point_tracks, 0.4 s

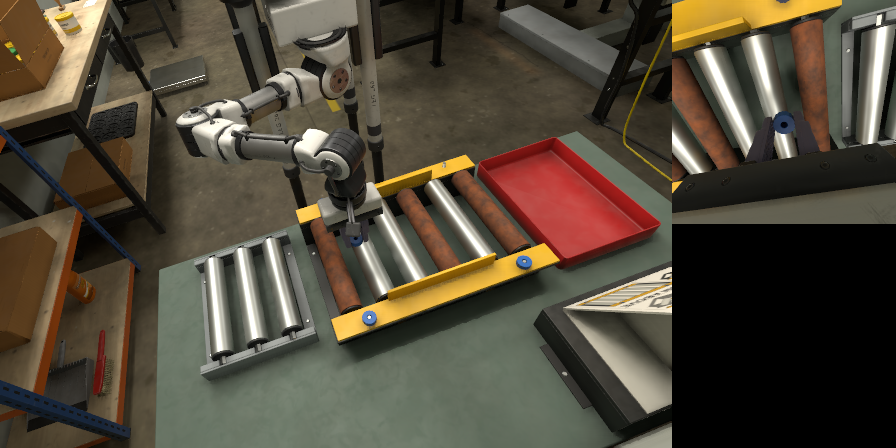R 41 29 759, 15 63 76, -94 33 -9, 27. Base. Camera 768, -15 -63 -76
0: (347.7, 197.5, 0.667)
1: (365.4, 233.4, 0.761)
2: (344.2, 240.9, 0.757)
base: (0.000, 0.000, 0.000)

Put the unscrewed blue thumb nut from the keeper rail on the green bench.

0: (303.0, 240.2, 0.619)
1: (326.6, 278.0, 0.706)
2: (306.2, 276.4, 0.715)
